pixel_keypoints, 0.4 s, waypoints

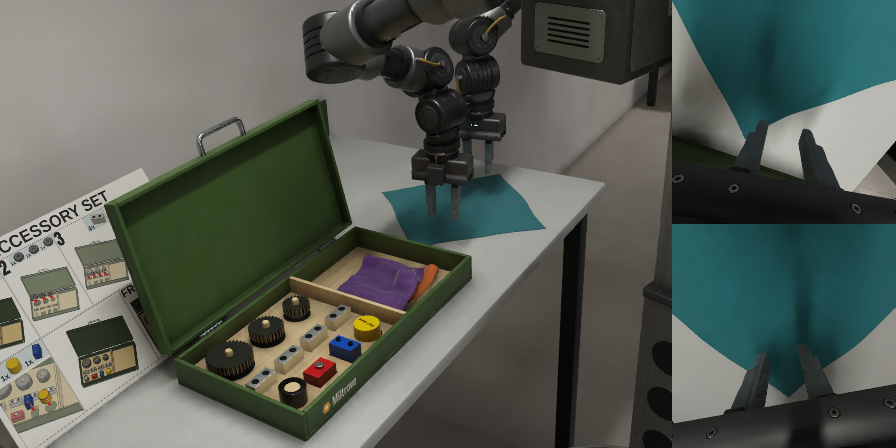R 312 -126 1778, 9 88 47, -90 -13 42, 33. L 212 -24 1599, 8 89 45, 90 13 -42, 36. Base. Camera 795, -9 -88 -46

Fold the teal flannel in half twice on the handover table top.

R618334525632408530605410521 L623398507640480511609483500
